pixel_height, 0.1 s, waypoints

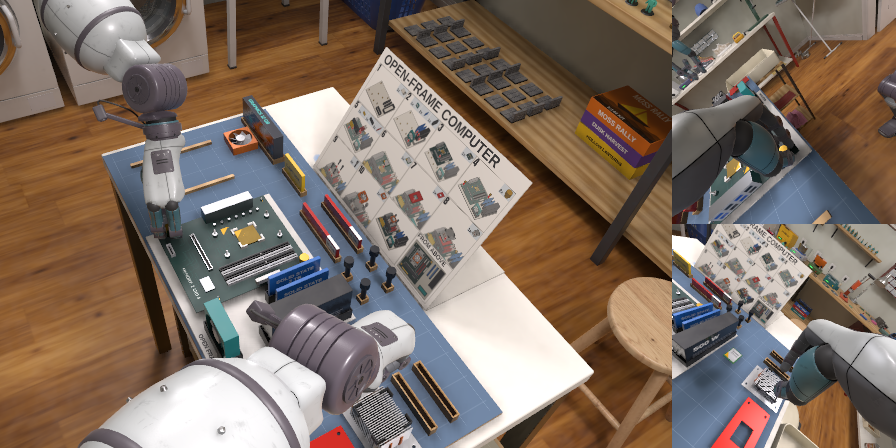R 100 743 385, 0 100 0, 73 0 68, 10, tips 21 36 154, 24 79 155, 9 54 93. L -245 877 753, 0 100 0, -29 0 96, 3, tips 27 -47 152, 35 -72 155, 8 -68 153. Camera 926, 6 75 66, 100 -8 0

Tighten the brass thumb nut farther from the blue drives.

R365378183500500500499t500500500i500499500m500500499 L166224049500507500497t497478491i497514495m500507496
